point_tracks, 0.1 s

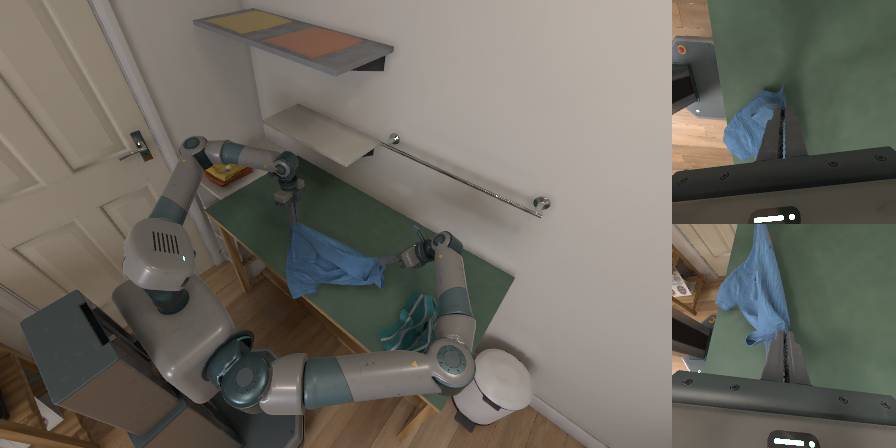R 168 131 1067, -60 26 75, 70 -29 66, 3. L -166 -10 1194, 3 76 65, 50 -58 65, 5. Base. Camera 995, 2 -68 -73
0: (408.5, 253.8, 0.977)
1: (380.0, 261.0, 1.060)
2: (383.9, 258.6, 1.075)
10: (289.8, 196.0, 1.116)
11: (295.3, 218.7, 1.202)
12: (291.7, 222.3, 1.186)
base: (0.000, 0.000, 0.000)

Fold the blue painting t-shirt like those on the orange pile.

0: (409.6, 252.5, 0.994)
1: (381.8, 259.6, 1.078)
2: (385.3, 257.7, 1.092)
10: (292.7, 195.9, 1.133)
11: (298.1, 218.2, 1.220)
12: (294.3, 221.9, 1.203)
base: (0.000, 0.000, -0.001)
